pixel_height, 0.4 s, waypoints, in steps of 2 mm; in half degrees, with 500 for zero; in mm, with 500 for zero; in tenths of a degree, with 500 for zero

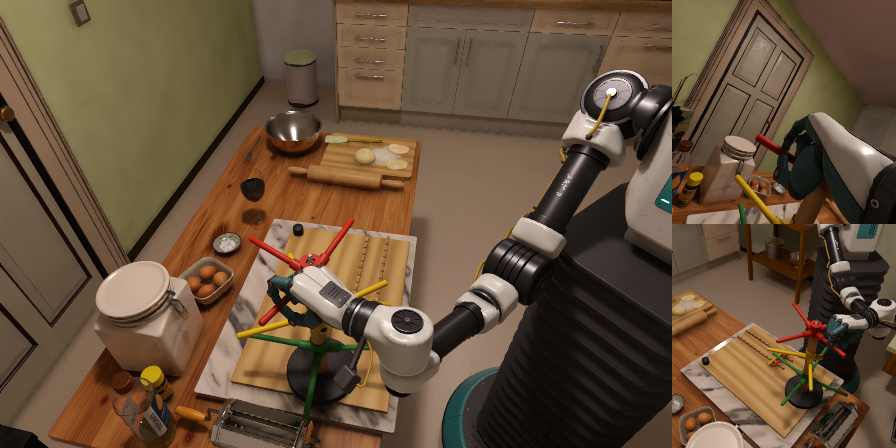R -112 584 433, -69 65 32, -49 -74 47, 0, tips 18 36 106, 20 56 108, 7 45 63, -11 43 56, -22 42 51. Base. Camera 1712, -2 69 73, 100 3 0

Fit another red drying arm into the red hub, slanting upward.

R277304564499498501500t500499500i500501500m500500500r500500500l500500500 B500500500
